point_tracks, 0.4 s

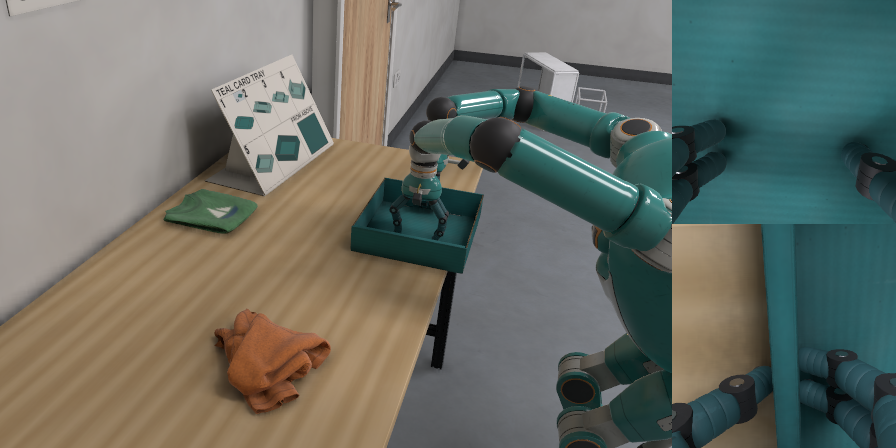R 242 -56 1615, -5 92 40, -32 36 -88, 10, tips 0 -13 142, 12 15 145, -12 15 145. L 193 14 1489, -2 87 48, -95 -17 26, 74, tips 0 46 146, 12 -45 147, -12 -45 147. Base. Camera 1548, 3 -87 -48
0: (434.8, 156.3, 1.567)
1: (430.4, 199.1, 1.628)
2: (428.2, 203.0, 1.601)
3: (0.000, -0.013, 0.142)
4: (0.012, 0.015, 0.145)
5: (-0.012, 0.015, 0.145)
10: (421.1, 183.2, 1.431)
11: (397.1, 225.7, 1.502)
12: (436.3, 232.6, 1.477)
13: (0.000, 0.046, 0.146)
14: (0.012, -0.045, 0.147)
15: (-0.012, -0.045, 0.147)
base: (0.000, 0.000, 0.000)

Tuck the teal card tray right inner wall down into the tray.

0: (434.5, 155.1, 1.569)
1: (429.7, 198.7, 1.625)
2: (428.3, 201.3, 1.607)
3: (0.000, 0.010, 0.131)
4: (0.012, -0.009, 0.135)
5: (-0.012, -0.009, 0.135)
10: (421.2, 185.5, 1.433)
11: (396.7, 227.6, 1.503)
12: (435.8, 234.9, 1.479)
15: (-0.012, -0.043, 0.147)
